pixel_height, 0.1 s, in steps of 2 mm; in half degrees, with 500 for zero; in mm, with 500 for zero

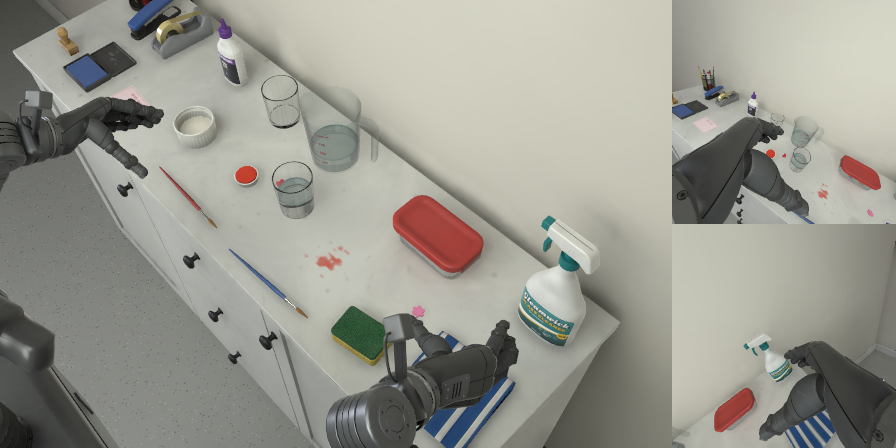R 101 790 397, 3 56 83, 99 8 -10, 96, tips 15 -12 123, 21 106 124, 4 106 125, -13 107 122, -28 104 102. L -343 766 718, 76 65 -3, -3 -1 -100, 96, tips 15 12 123, 21 -106 124, 4 -106 125, -13 -107 122, -28 -104 102. Camera 1966, -5 81 58, 100 7 0

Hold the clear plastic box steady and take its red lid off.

R456334577500500500500 L151150589500500500500
